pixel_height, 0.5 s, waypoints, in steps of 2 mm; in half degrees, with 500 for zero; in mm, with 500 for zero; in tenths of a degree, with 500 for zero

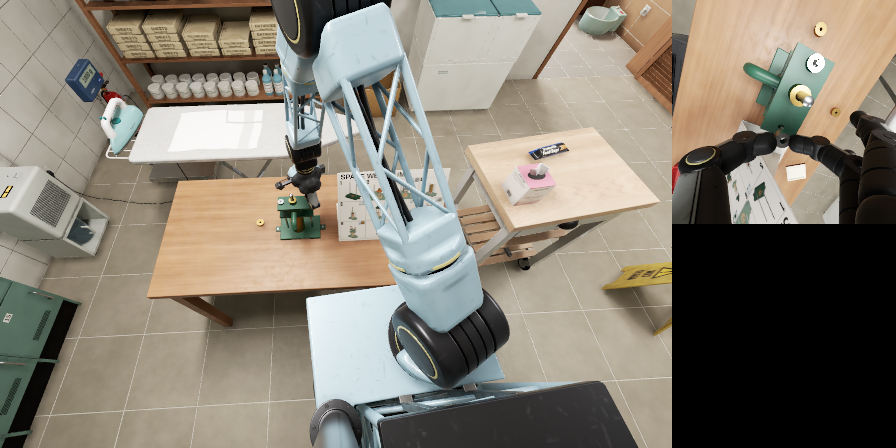R -102 846 594, -4 99 10, -43 -11 90, 13, tips 0 -21 158, 30 94 176, 0 16 160, -30 95 176. Base. Camera 1882, 0 87 49, 100 0 0

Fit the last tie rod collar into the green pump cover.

R307195517508500504487t500507497i500500500m500490495r500500500 B500500500
